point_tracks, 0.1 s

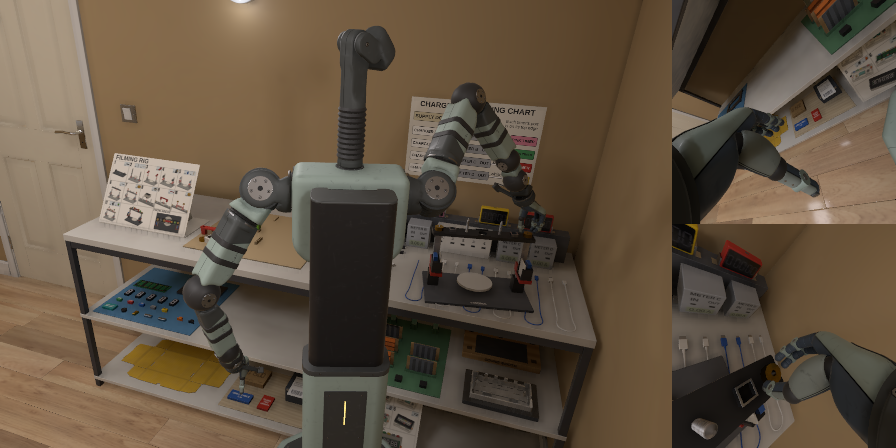R 613 18 1518, -4 91 41, 96 -8 28, 29, tips 13 18 104, 20 60 105, 5 60 105, -8 34 55. L -299 505 1543, -2 91 41, 3 41 -91, 81, tips 13 10 103, 18 -89 104, 3 -90 105, -11 -90 102. Base. Camera 1620, 3 -92 -40
0: (535.1, 193.3, 1.469)
1: (520.5, 229.2, 1.511)
2: (533.6, 228.0, 1.524)
3: (0.013, 0.018, 0.104)
4: (0.020, 0.060, 0.105)
5: (0.005, 0.060, 0.105)
6: (-0.008, 0.034, 0.055)
10: (240.4, 349.2, 1.494)
11: (240.5, 390.3, 1.497)
12: (245.1, 368.2, 1.589)
13: (0.013, 0.010, 0.103)
14: (0.018, -0.089, 0.104)
15: (0.003, -0.090, 0.105)
16: (-0.011, -0.090, 0.102)
base: (0.000, 0.000, 0.000)

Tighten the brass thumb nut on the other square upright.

0: (535.4, 194.5, 1.470)
1: (523.8, 231.8, 1.503)
2: (531.0, 227.7, 1.534)
3: (0.012, 0.018, 0.104)
5: (0.005, 0.061, 0.105)
6: (-0.008, 0.034, 0.056)
10: (240.5, 349.2, 1.493)
11: (240.5, 390.2, 1.497)
12: (245.1, 368.2, 1.589)
